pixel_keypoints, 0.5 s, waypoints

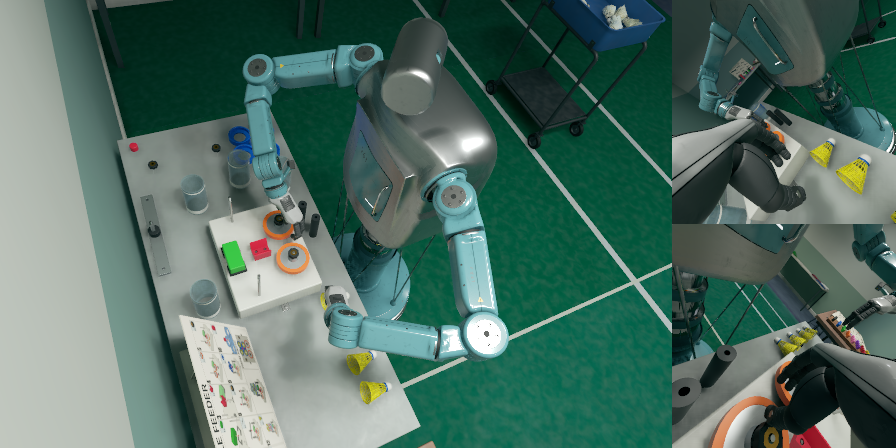R -139 8 1386, -14 51 85, 62 71 -33, 35, tips 16 25 123, 21 75 126, 4 74 125. L -6 226 1168, -14 51 85, 13 86 -49, 41, tips 15 -19 124, 21 -75 126, 4 -74 125. Base. Camera 1330, 13 -51 -85

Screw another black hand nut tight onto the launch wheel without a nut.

R451474497443494498456517495t495486501i500500500m500500500 L503603500498648498495611502t500500500i500500500m500500500 B500500500
